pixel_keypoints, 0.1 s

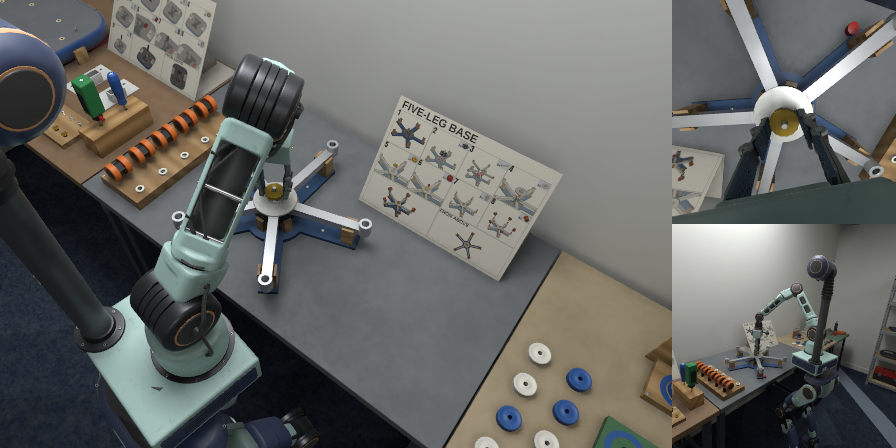R -151 -86 1258, -5 59 81, -99 -14 4, 46. Base. Camera 1091, 4 -59 -80

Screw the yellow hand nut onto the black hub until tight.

R435395500448454495428438505 B500500500
